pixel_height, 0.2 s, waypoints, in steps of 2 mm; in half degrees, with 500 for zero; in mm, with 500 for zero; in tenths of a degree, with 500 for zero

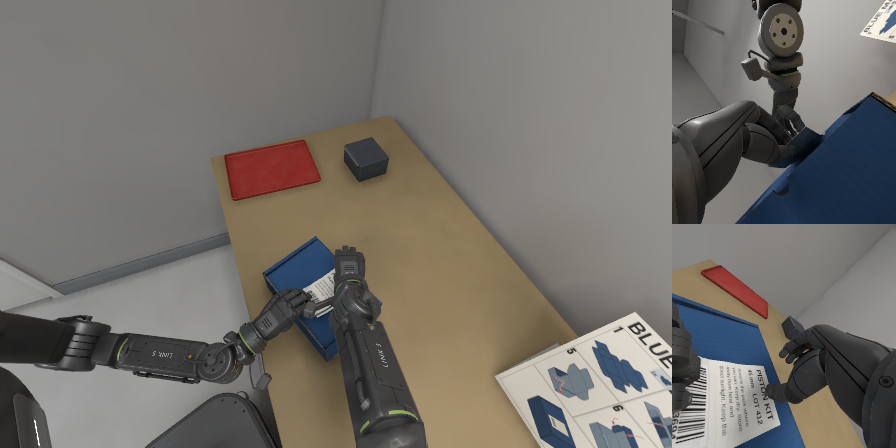R 27 626 321, -1 94 33, -1 -33 94, 40, tips 13 13 104, 17 66 105, 4 66 105, -10 66 102, -23 68 92. L -44 632 242, 62 49 61, -44 86 -25, 0, tips 13 -34 104, 17 -44 105, 4 -44 105, -11 -42 102, -23 -41 92. Base. Camera 1571, 2 81 58, 100 -2 0

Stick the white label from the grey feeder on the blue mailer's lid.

R338271465500500500499t500500500m500500500r500500500l500500500 L307302470500500500501t501496499i500502500m499502499r500500500l500500500 B499500500
